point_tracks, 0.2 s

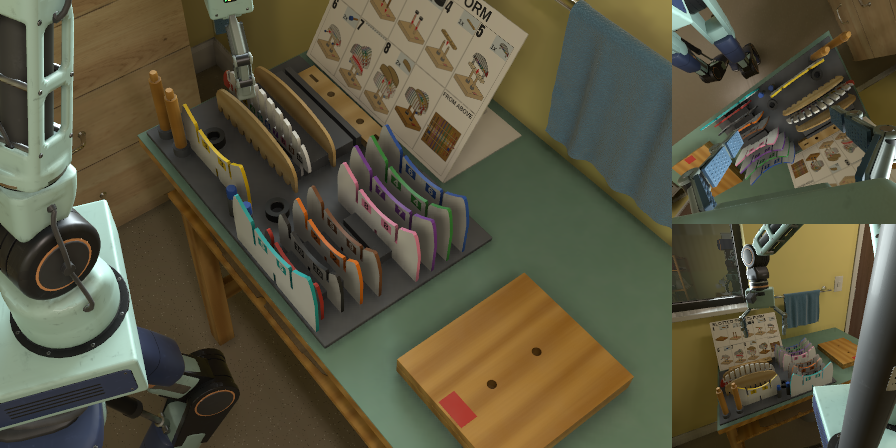R -151 -239 1294, 2 61 79, -30 -76 58, 138. Base. Camera 1195, -1 -61 -80
0: (224.2, -3.6, 1.199)
1: (246.2, 97.9, 1.248)
2: (221.9, 28.8, 1.340)
base: (0.000, 0.000, 0.000)

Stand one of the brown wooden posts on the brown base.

0: (224.6, -3.5, 1.199)
1: (246.5, 98.0, 1.248)
2: (222.1, 28.8, 1.340)
base: (0.013, -0.031, 0.101)
